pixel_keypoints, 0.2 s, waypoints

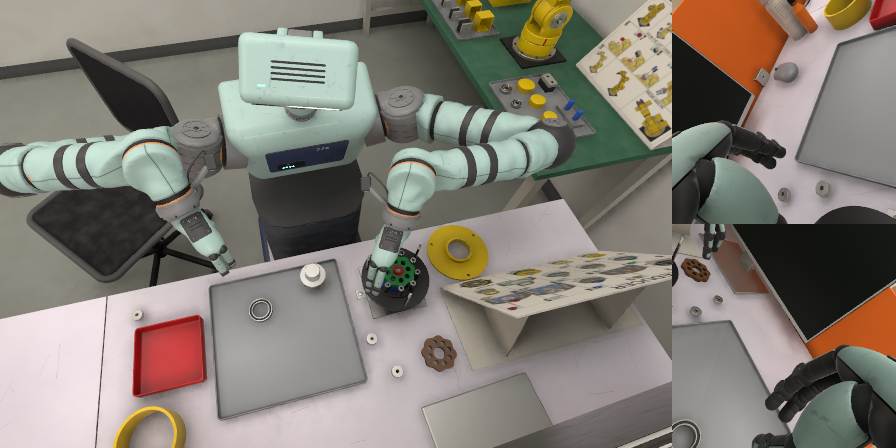R -202 60 647, 0 51 86, 57 71 -41, 19, tips 13 24 104, 20 55 105, 5 56 105. L 83 85 709, 0 49 87, 32 -83 47, 81, tips 13 10 103, 20 -89 104, 5 -89 105. Base. Camera 832, 1 -50 -86

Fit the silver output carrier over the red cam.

R364498500380535502392564498t500500500m500500500 L508516529517529522494590526t500500500i500500500 B500500500
